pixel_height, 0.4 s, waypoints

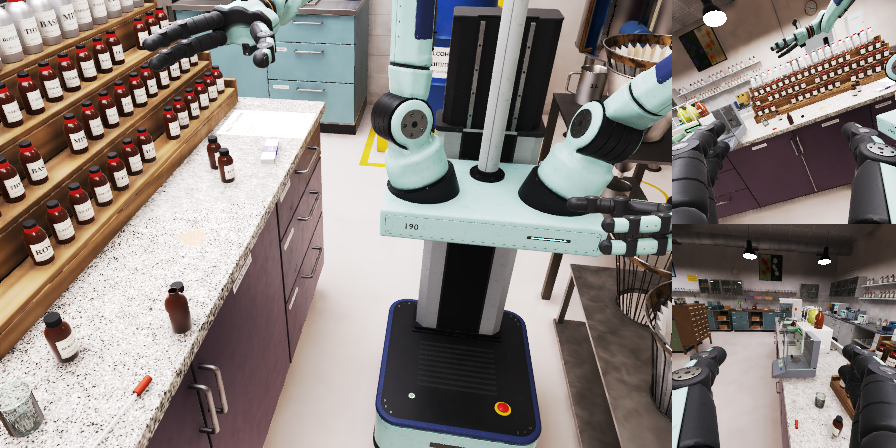R -191 227 785, -28 10 -96, -96 2 28, 152, tips 0 -88 177, 15 87 179, -15 87 179. L 378 431 643, -99 7 15, 16 30 94, 152, tips 0 88 177, 15 -86 178, -15 -86 178. Camera 722, -1 56 83, 100 1 0

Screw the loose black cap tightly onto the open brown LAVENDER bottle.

R194078455527495515470t500514500i500482500m500482500 L549224271502497497471t500485500i500518500m500518500
